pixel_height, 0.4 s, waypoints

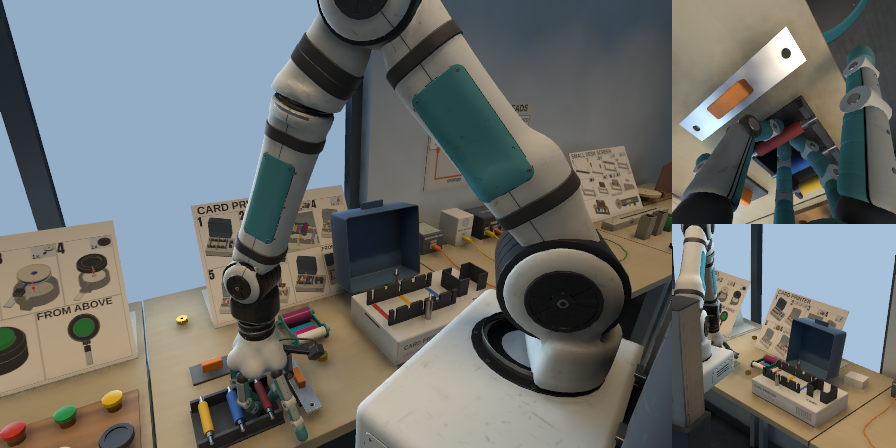R -126 541 506, 0 100 0, -89 0 -46, 12, tips 0 -14 146, 101 -33 140, 8 12 146, -8 12 146, -101 -33 139. Base. Camera 567, 0 37 93, 100 -1 0

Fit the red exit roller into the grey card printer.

R262392038500500500488t500509496i494502503m497494497r503494497l501500501 B500500500
